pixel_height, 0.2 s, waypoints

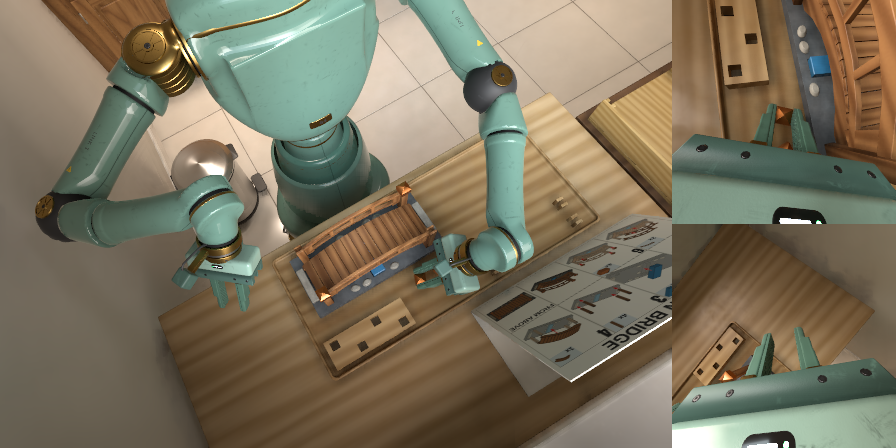R -261 718 111, -9 83 -55, -99 1 17, 30. L 87 881 179, -62 78 -10, -15 0 99, 22. Base. Camera 923, -10 94 33, 99 11 0

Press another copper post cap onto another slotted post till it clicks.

R233300206 L423272080500500500478 B500500500
